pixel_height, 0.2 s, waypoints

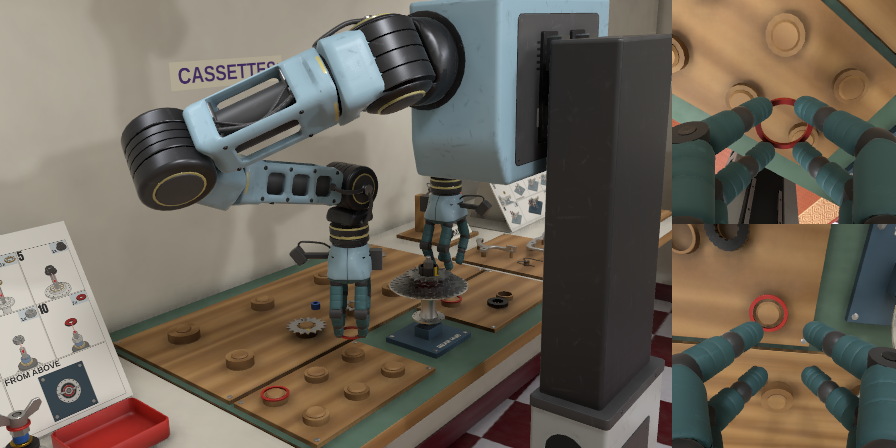R 198 431 1278, 0 100 0, -59 0 -81, 26, tips 19 -21 130, 19 21 130, -19 21 130, -19 -20 131. L 8 436 992, -1 100 0, 12 0 99, 14, tips 20 14 131, 19 -16 131, -19 -15 131, -19 14 131. Base. Camera 530, -1 27 96, 100 4 0

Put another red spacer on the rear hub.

R450277056501501500490t500506499i500492498m500492498r500509498 L372290131500499499486t499493497i500514494m500513494r500486494 B500500500
